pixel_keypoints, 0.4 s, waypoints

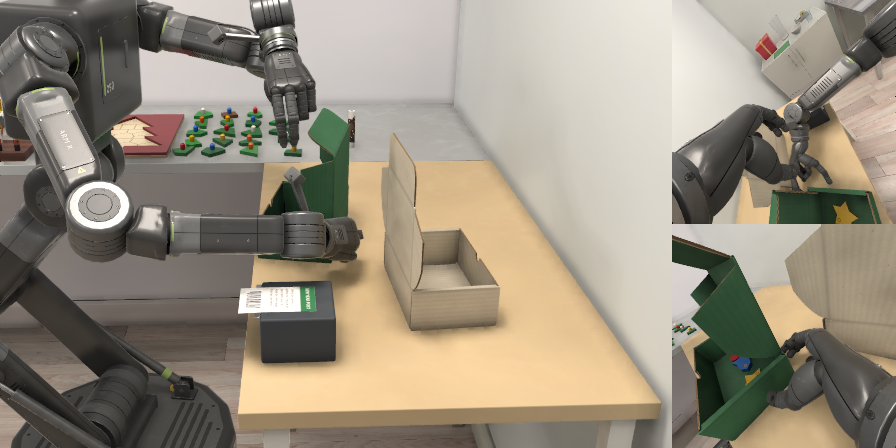R -25 29 1443, -33 22 92, 92 -16 37, 64, tips 15 7 124, 23 87 126, 7 87 125, -10 41 66, -21 39 60. L -86 -150 1319, 8 95 30, -22 -27 94, 52, tips 15 -13 124, 23 -80 126, 6 -80 125, -10 -40 66, -21 -39 59. Base. Camera 1455, 1 -92 -40

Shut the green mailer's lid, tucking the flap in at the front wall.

R508501500463528499507516501t500500500i500500499m500500500r500500500l500499499 L475253517474360505502357511i500500500r500500500l500500500 B500500500
